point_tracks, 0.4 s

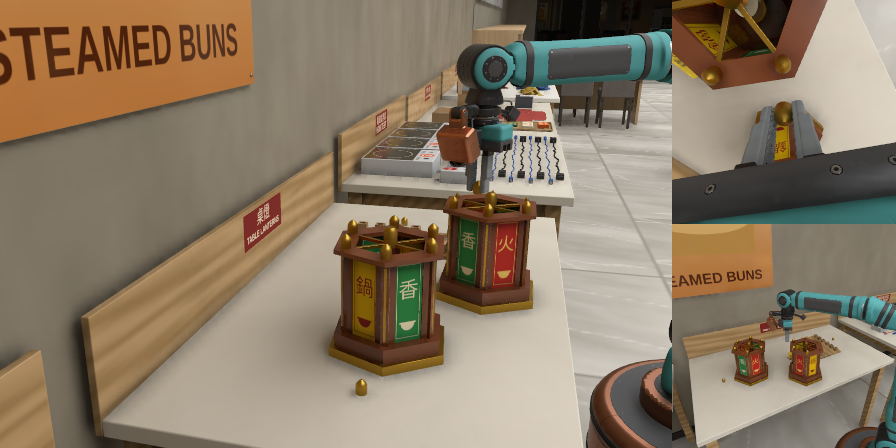R 276 -75 1292, 1 96 29, 75 18 -63, 18. Camera 580, 0 -96 -29
0: (480.4, 122.5, 1.257)
1: (468.4, 182.9, 1.304)
2: (485.6, 185.8, 1.280)

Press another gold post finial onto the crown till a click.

0: (465.9, 111.1, 1.376)
1: (458.8, 167.3, 1.417)
2: (467.2, 168.6, 1.404)
